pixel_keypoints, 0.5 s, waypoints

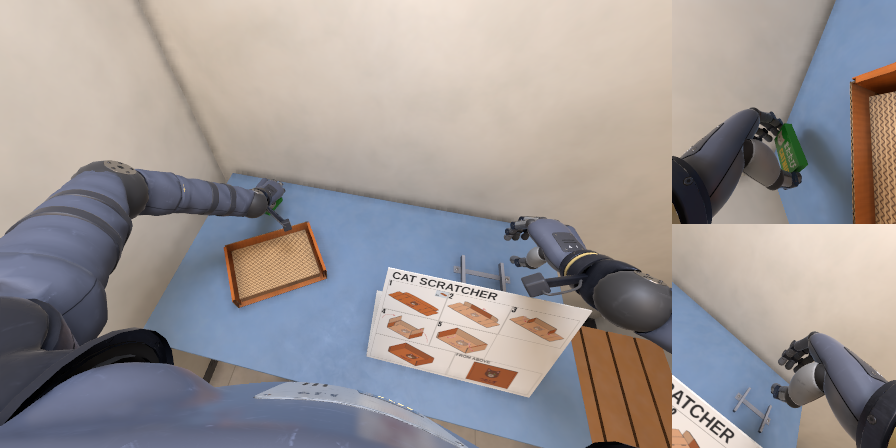R 359 47 570, 0 27 96, 2 -96 27, 31, tips 14 24 124, 21 69 125, 4 70 125, -13 70 122, -27 73 110. L -217 -69 930, -37 26 89, -51 74 -43, 70, tips 14 -6 124, 21 -91 125, 4 -91 125, -12 -86 122, -27 -88 110. Base. Head 12 57. Camera 850, 0 -54 -84

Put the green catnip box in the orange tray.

R720513500677554498674513501t500500500i500500500m500499500r500500500l500500500 L444516393428545407444516404t500486500i500506500m499506499r500500500l500500500 B500500500
